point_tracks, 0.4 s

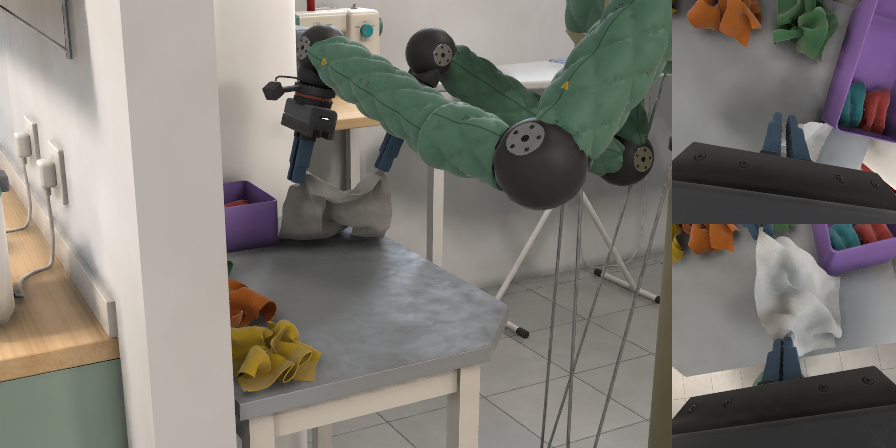R 83 -106 1692, -39 92 7, -46 -26 85, 2. L -66 -82 1622, -22 96 19, -43 -27 86, 8. Base. Camera 560, -2 -96 -30
0: (409.8, 99.1, 1.684)
1: (385.7, 163.8, 1.683)
2: (379.5, 161.3, 1.702)
10: (310.7, 103.7, 1.599)
11: (292.3, 172.0, 1.634)
12: (299.0, 175.7, 1.610)
base: (0.000, 0.000, 0.000)

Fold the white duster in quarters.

0: (410.4, 97.1, 1.677)
1: (386.1, 162.1, 1.676)
2: (380.4, 159.8, 1.693)
10: (311.1, 101.3, 1.592)
11: (292.7, 170.2, 1.626)
12: (299.1, 173.6, 1.603)
